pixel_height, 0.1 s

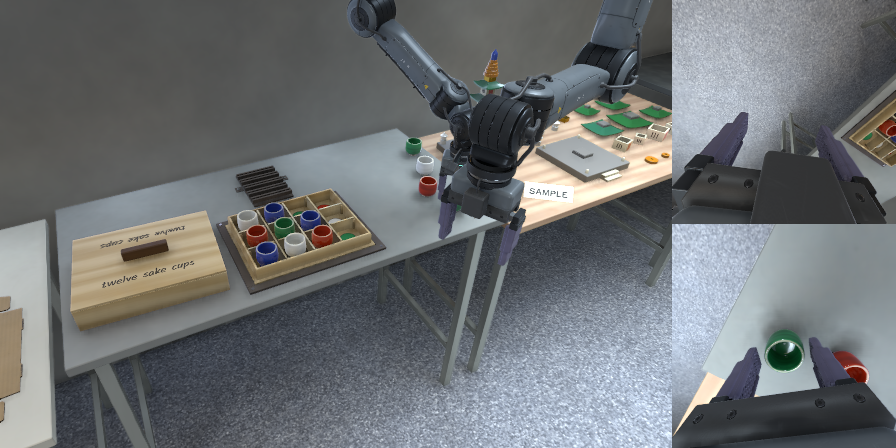R 315 723 1067, 0 100 0, -95 0 32, 66. L 223 502 607, 0 100 0, -78 0 62, 94. Base. Camera 770, 0 61 79, 100 0 0

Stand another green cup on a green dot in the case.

R454195047500500500460 L473241268 B500500500
